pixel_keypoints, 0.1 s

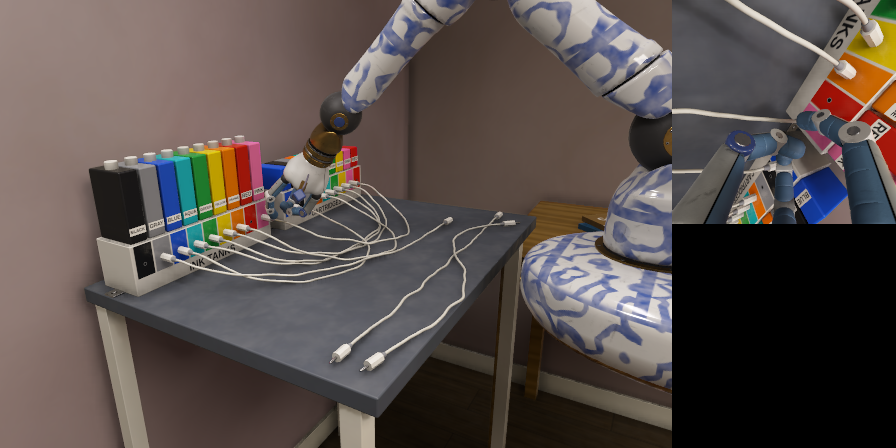R -103 -20 1003, -44 69 57, -69 -67 28, 23, tips 0 13 126, 20 12 147, -19 11 147. Base. Camera 352, -4 -95 -31

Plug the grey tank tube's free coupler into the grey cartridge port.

R486407485469481493458463494t500500500i500500500m500500500 B500500500
